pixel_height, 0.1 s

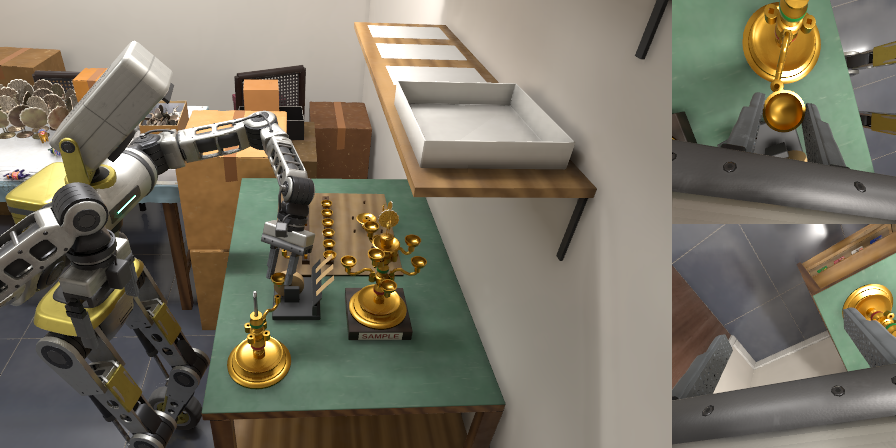R -341 618 582, 0 100 0, 21 0 98, 110. L -95 785 873, -19 91 -38, -90 0 44, 37. Base. Camera 966, 3 58 81, 100 -5 0

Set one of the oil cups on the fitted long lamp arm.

L278277181500500500490 B500500500
